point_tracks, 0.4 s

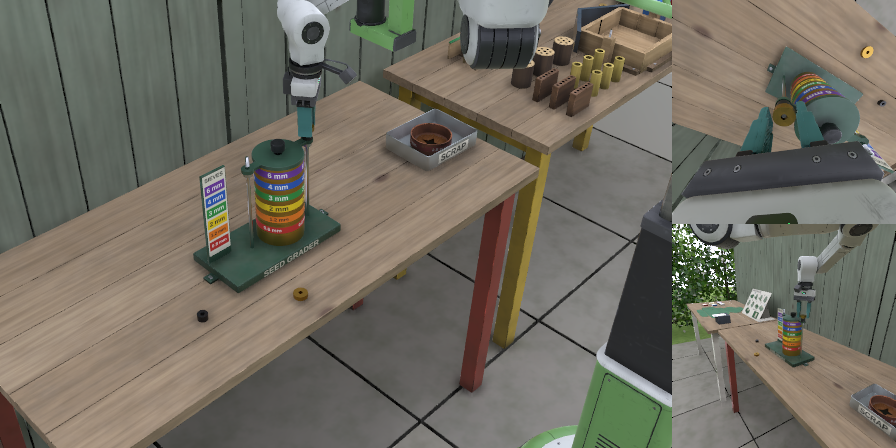R -61 -206 1795, -2 79 61, -11 61 -79, 35. Base. Camera 1201, 1 -79 -62
0: (305.4, 72.7, 1.722)
1: (307.5, 117.6, 1.817)
2: (303.8, 131.3, 1.774)
base: (0.000, 0.000, 0.000)

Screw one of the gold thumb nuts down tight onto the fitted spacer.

0: (305.4, 72.8, 1.722)
1: (307.0, 119.9, 1.810)
2: (304.5, 129.0, 1.781)
